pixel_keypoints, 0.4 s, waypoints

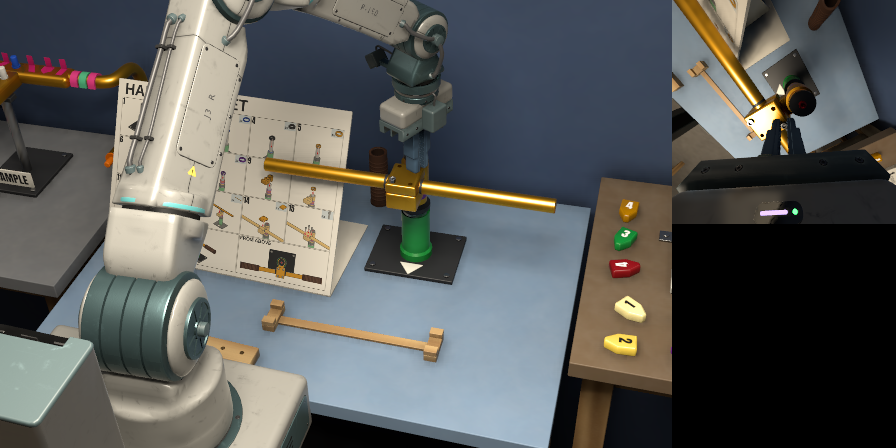R 123 -96 1472, 6 77 63, 71 -48 52, 9. Base. Camera 1860, -6 -78 -63

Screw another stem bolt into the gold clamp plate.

R579303500573403506586405493 B500500500
